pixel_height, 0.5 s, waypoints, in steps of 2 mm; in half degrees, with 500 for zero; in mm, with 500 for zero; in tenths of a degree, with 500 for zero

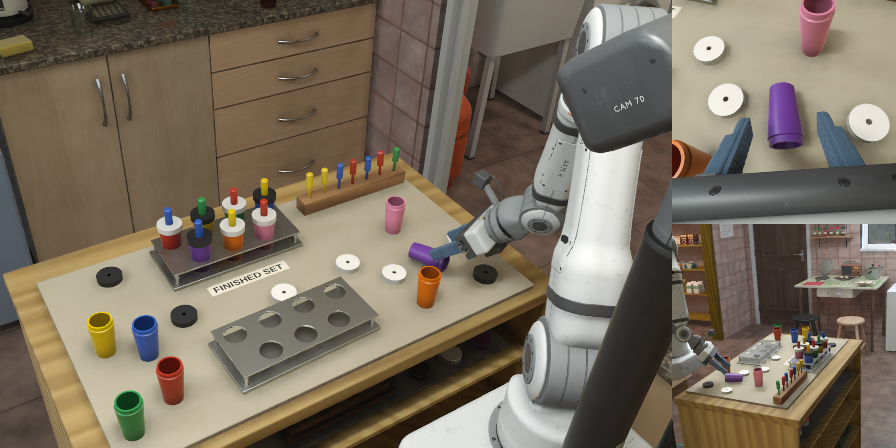R 244 842 1053, -57 70 42, 58 -1 81, 60. Base. Camera 1815, 3 61 79, 100 -5 0

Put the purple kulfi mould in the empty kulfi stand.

R441260466500499500500 B500500500
